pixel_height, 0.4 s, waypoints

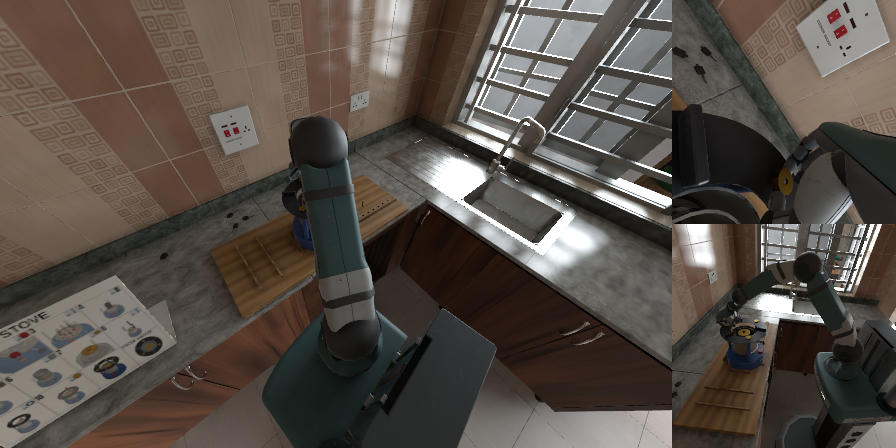R -135 599 745, 25 96 13, -60 5 80, 13, tips 17 25 106, 18 62 108, 7 44 75. Base. Head -48 50. Camera 852, 0 76 65, 100 0 0

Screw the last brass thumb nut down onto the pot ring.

R303181253499501501487t502523491i504482488m500500495 B500500500
